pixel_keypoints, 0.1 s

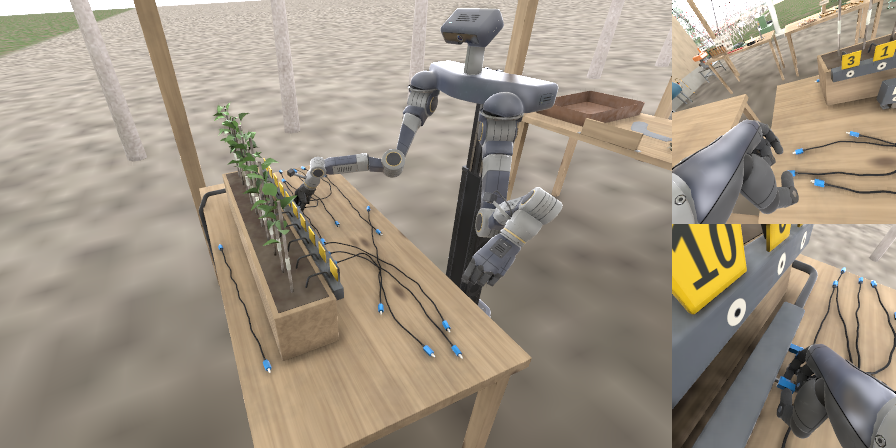R -168 -55 1584, -18 97 17, -39 -23 89, 2, tips 13 36 104, 18 62 109, 7 45 63, -10 43 56, -22 41 51. L 348 137 924, -16 69 71, 73 -40 55, 16, tips 17 -25 107, 17 -68 107, 7 -44 74, -10 -40 66, -21 -39 59. Base. Camera 854, -5 -84 -55

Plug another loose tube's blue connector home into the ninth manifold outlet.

R467440502463481497462478505t500498500i500504499m500500500r500500500l500500500 L655533500638572502628584498t500500500i500500500m500500500r500500499l500500500 B500500500
